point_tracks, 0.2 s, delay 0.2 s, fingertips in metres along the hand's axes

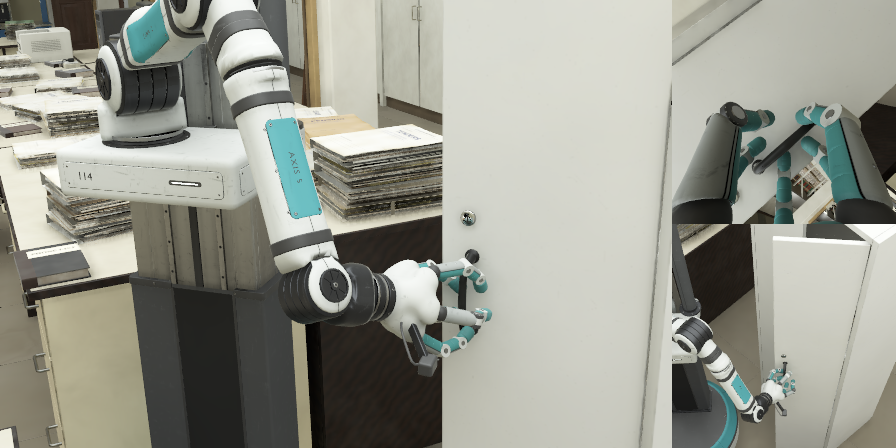R 177 112 1145, 80 13 58, -54 -25 80, 46, tips 0 -31 146, 33 -9 147, 18 25 147, -18 25 147, -31 -9 147. Camera 1529, -4 -95 -32
0: (398.3, 298.6, 1.075)
1: (481.8, 313.5, 1.118)
2: (449.4, 297.5, 1.171)
3 thumb: (0.000, -0.031, 0.146)
4 index: (0.033, -0.009, 0.147)
5 middle: (0.018, 0.025, 0.147)
6 ring: (-0.018, 0.025, 0.147)
7 little: (-0.031, -0.009, 0.147)

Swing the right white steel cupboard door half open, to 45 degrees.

0: (366.4, 294.0, 1.053)
1: (458.3, 313.7, 1.084)
2: (422.7, 293.0, 1.150)
3 thumb: (0.000, -0.039, 0.147)
4 index: (0.038, -0.012, 0.147)
5 middle: (0.023, 0.031, 0.147)
6 ring: (-0.023, 0.032, 0.147)
7 little: (-0.038, -0.011, 0.147)
